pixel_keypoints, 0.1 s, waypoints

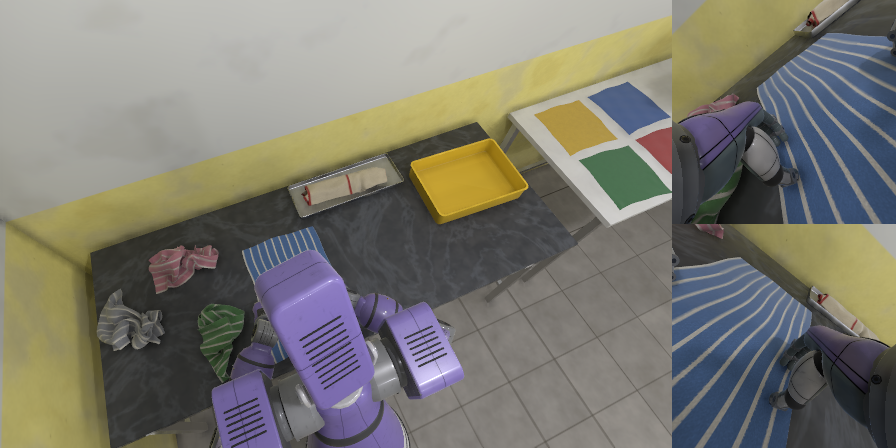R -19 254 1339, 0 49 87, -36 -81 45, 46, tips 15 16 124, 21 76 125, 4 77 125, -12 79 122. L -232 329 1298, 0 48 87, 37 81 -45, 46, tips 15 -16 124, 21 -77 125, 4 -77 125, -13 -78 121. Base. Camera 1308, 0 -49 -87

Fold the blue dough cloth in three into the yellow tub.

R494586503498617500491589504t501500500i501502500m500501500r500500500 L429622504438652501432623505t500499500i500499501m500499501r500500500 B500500500
